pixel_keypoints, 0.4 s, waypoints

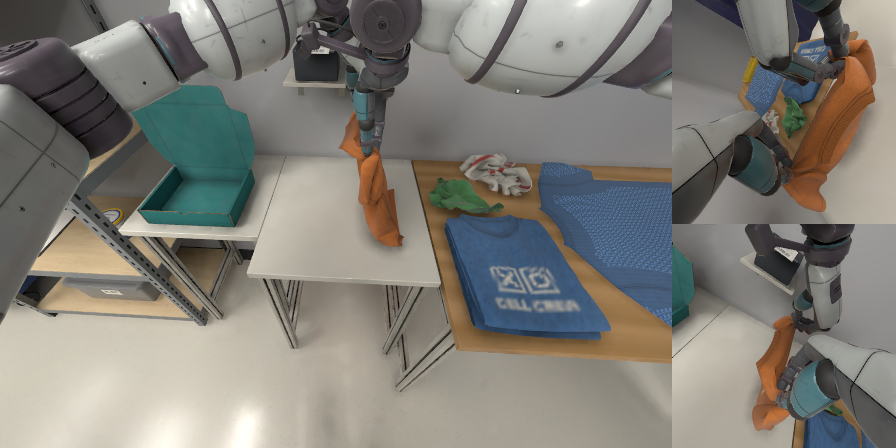R 66 -162 516, 0 78 62, 21 -61 77, 0, tips 22 52 152, 30 71 154, 6 67 153. L 72 -311 649, -1 24 97, -94 -33 7, 0, tips 23 -52 151, 31 -69 155, 6 -64 152. Base. Head 0 48. Camera 583, 0 -67 -74

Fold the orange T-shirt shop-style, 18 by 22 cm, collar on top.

R509317561506408556508403554t503522490i499483494m500494497 L510290555504341545511343545t503478491i498518492m500503498 B500500500
